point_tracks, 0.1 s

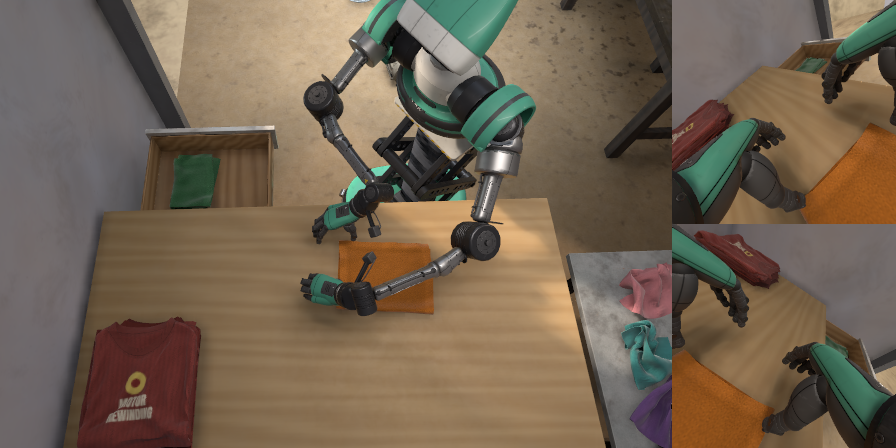R 0 41 1381, -3 54 84, -100 3 -6, 84, tips 15 -2 124, 21 96 126, 4 96 126, -13 97 122, -27 95 107. L -25 174 1325, 2 25 97, 94 32 -10, 83, tips 15 2 124, 21 -96 125, 4 -96 125, -13 -97 122, -27 -93 108. Base. Camera 2176, 0 -40 -92
0: (336.7, 214.1, 1.280)
1: (353.1, 236.8, 1.384)
2: (317.1, 237.9, 1.378)
3: (0.015, -0.002, 0.124)
4: (0.021, 0.096, 0.126)
5: (0.004, 0.096, 0.126)
6: (-0.013, 0.097, 0.122)
7: (-0.027, 0.095, 0.107)
10: (324.4, 280.7, 1.208)
11: (343.6, 292.7, 1.320)
12: (308.5, 280.1, 1.330)
13: (0.015, 0.002, 0.124)
14: (0.021, -0.096, 0.125)
15: (0.004, -0.096, 0.125)
16: (-0.013, -0.097, 0.122)
17: (-0.027, -0.093, 0.108)
base: (0.000, 0.000, 0.000)

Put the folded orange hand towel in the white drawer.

0: (336.1, 213.6, 1.280)
1: (352.6, 236.4, 1.384)
2: (316.6, 237.6, 1.378)
3: (0.015, -0.002, 0.125)
4: (0.021, 0.095, 0.126)
6: (-0.013, 0.096, 0.122)
7: (-0.028, 0.097, 0.106)
10: (323.7, 280.2, 1.209)
11: (343.2, 292.3, 1.320)
12: (308.0, 279.7, 1.330)
17: (-0.028, -0.097, 0.106)
base: (-0.040, 0.009, 0.089)
